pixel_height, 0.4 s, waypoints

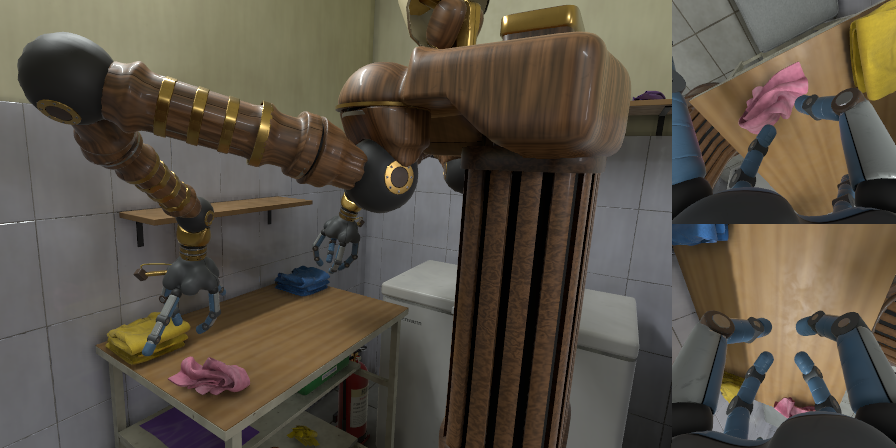R -8 373 1322, -28 94 20, 14 24 -96, 50, tips 0 -35 179, 34 0 179, 0 35 179, -35 0 178. L -347 416 909, -13 98 14, -96 -16 24, 41, tips 0 32 179, 146 0 158, 0 -28 179, -146 0 158. Base. Camera 592, 0 17 98, 100 -3 0

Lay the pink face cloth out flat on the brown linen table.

R330263218500500500499t500500500i500500500m500500499r500500500 L186327162497510499492t500496500i499500500m500505498r501500500 B500500500
